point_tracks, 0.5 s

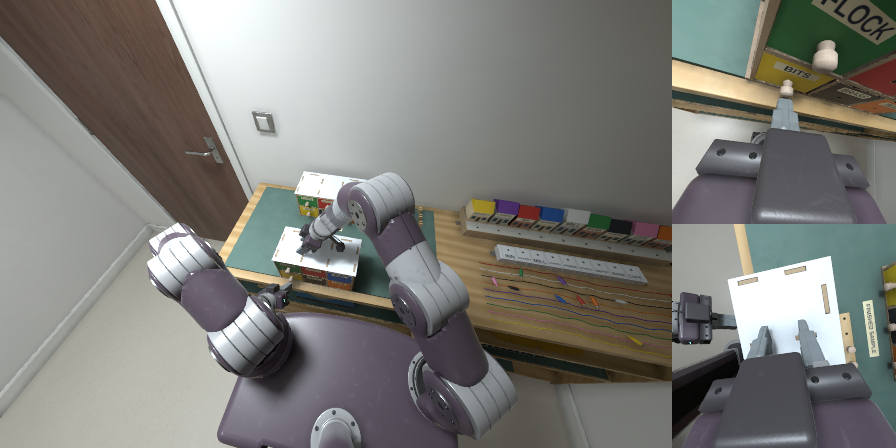R -119 77 803, -51 41 76, 22 -79 57, 40. L -182 241 855, 33 -12 94, 94 1 -33, 0. Base. Camera 869, 0 -59 -81
0: (316.7, 231.8, 0.712)
1: (299.3, 251.8, 0.786)
2: (304.3, 237.6, 0.820)
10: (268.4, 300.3, 0.742)
11: (289.7, 286.5, 0.852)
12: (285.1, 286.0, 0.858)
base: (0.000, 0.000, 0.000)

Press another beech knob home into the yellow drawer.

0: (316.3, 234.5, 0.721)
1: (299.7, 254.1, 0.796)
2: (304.6, 239.9, 0.830)
10: (269.7, 297.0, 0.748)
11: (290.7, 283.9, 0.857)
12: (286.0, 283.4, 0.864)
